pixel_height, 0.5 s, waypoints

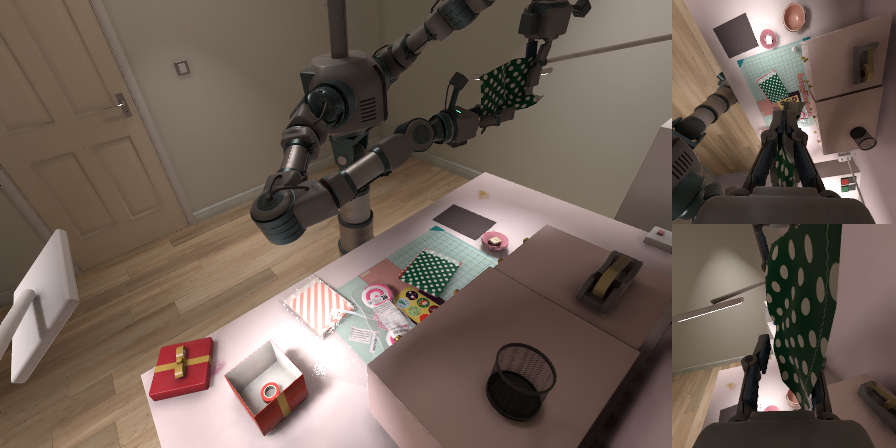R 338 279 742, 93 -4 36, 36 1 -93, 36. L 404 224 772, 0 100 0, 32 0 -95, 2. Base. Camera 817, -5 60 80, 100 9 0

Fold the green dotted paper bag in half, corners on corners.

R504111538502502495487 L530078592500484500498 B500500500
